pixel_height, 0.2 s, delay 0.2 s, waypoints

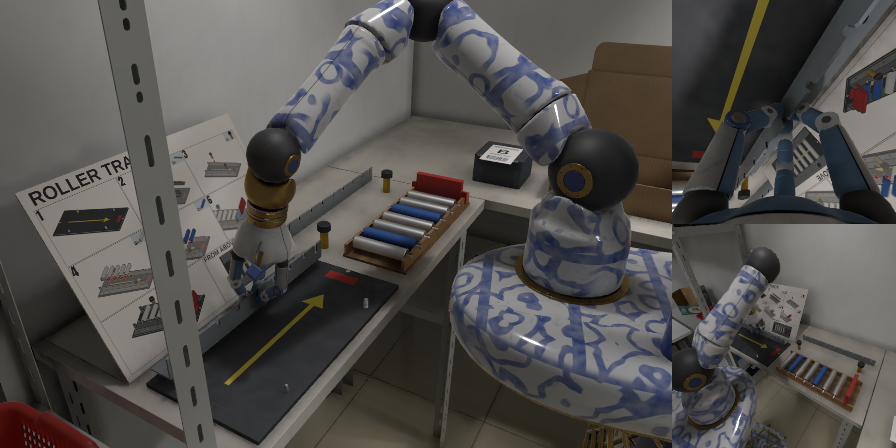R -136 511 738, -18 98 9, -83 -20 52, 0, tips 0 -8 146, 5 5 146, -5 5 146. Base. Camera 562, -1 46 89, 100 2 0

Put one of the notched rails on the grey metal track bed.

R256299042500500500519t500520488i478485481m523485481 B500500500
